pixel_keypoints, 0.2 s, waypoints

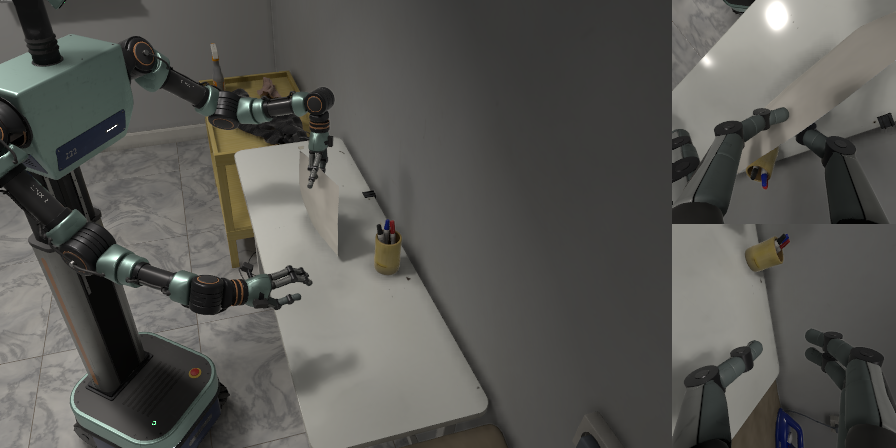R -87 155 1370, 84 0 54, 37 -73 -57, 47, tips 0 -33 145, 12 31 146, -12 32 146. L -51 -149 1755, -2 88 48, 35 -44 83, 43, tips 0 7 144, 12 -3 143, -12 -104 128. Camera 2046, 0 -78 -62

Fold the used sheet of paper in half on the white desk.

R418600499458610501468578498t500499500i500500500m500500500 L490365498491416495486424501t500496498i500502499m500500500
